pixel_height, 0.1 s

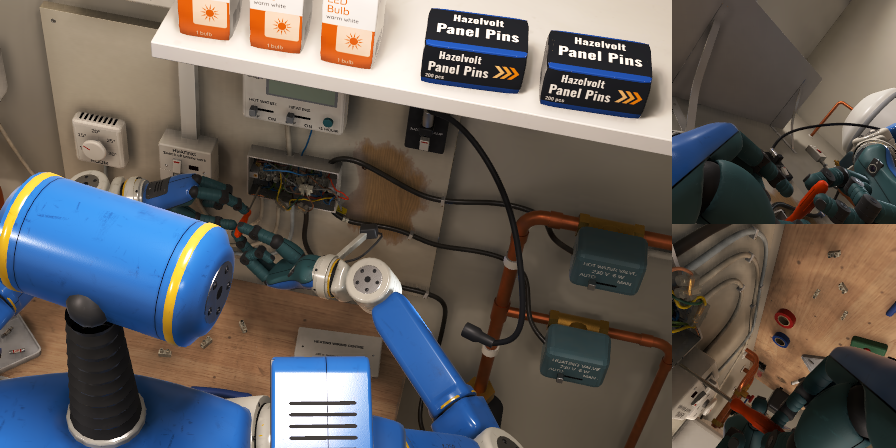R -66 1220 1166, -80 -44 41, -44 89 10, 0, tips 15 37 124, 16 57 125, 7 44 63. L -80 1210 1193, 91 42 -4, -41 91 10, 14, tips 15 -26 124, 15 -68 126, 6 -43 74. Camera 1515, 4 71 70, 100 -6 0

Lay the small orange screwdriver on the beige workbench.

R238243293502499498500t502518493i503483493m500500500 L221210313500500500501t500500500i500500500m500500500
